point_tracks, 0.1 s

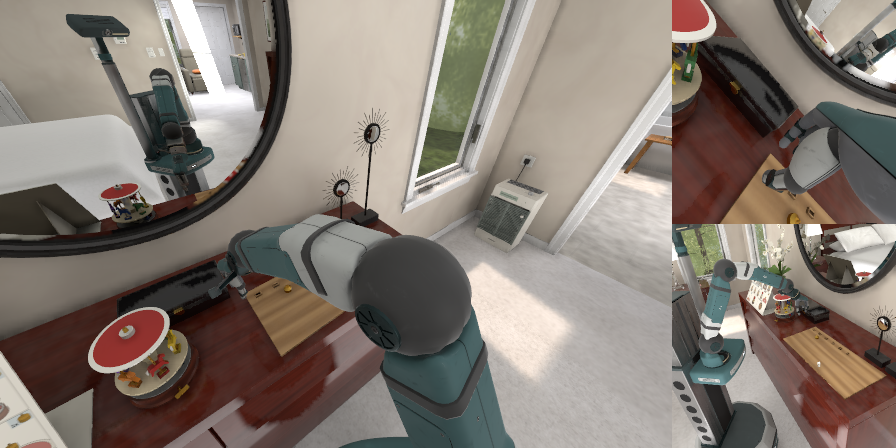R -264 173 664, 0 80 60, -72 -42 55, 23, tips 15 20 124, 15 73 125, 6 43 74. Base. Camera 675, 0 -80 -60
0: (224.7, 255.5, 0.592)
1: (240.7, 292.2, 0.652)
2: (232.6, 283.2, 0.676)
3: (0.015, 0.020, 0.124)
4: (0.015, 0.073, 0.125)
5: (0.006, 0.043, 0.074)
base: (0.000, 0.000, 0.000)

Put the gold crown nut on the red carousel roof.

0: (251.5, 252.3, 0.644)
1: (263.4, 286.9, 0.704)
2: (256.5, 277.8, 0.730)
4: (0.015, 0.074, 0.125)
5: (0.006, 0.043, 0.075)
